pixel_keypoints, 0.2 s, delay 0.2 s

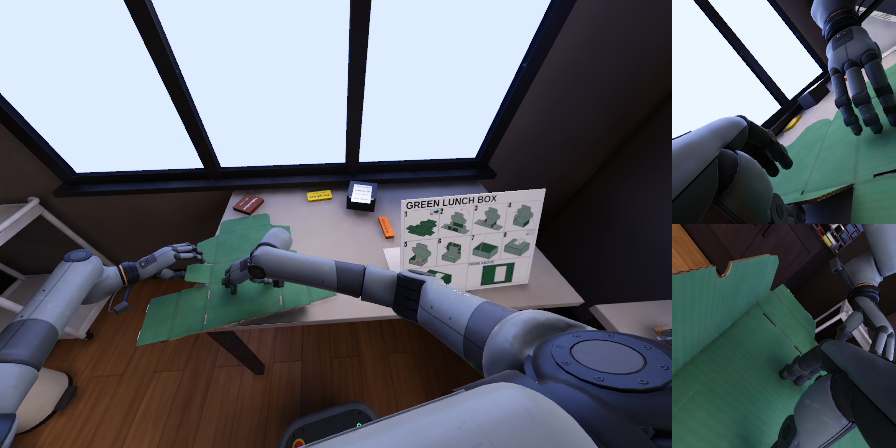R -269 191 699, -9 57 82, -97 14 -20, 96, tips 16 -13 122, 28 97 126, 6 102 125, -18 103 121. L -452 135 711, 37 31 87, -59 81 -4, 39, tips 17 -21 123, 26 -75 124, 6 -79 124, -15 -77 121. Base. Head -14 46. Camera 1429, 0 -70 -72

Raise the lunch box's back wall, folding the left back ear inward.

R407573528433589520400599528t501505502i500505498m500499500r500500500 L329539490366560494377532484t500508501i500496501m500501500r500497500 B500500500
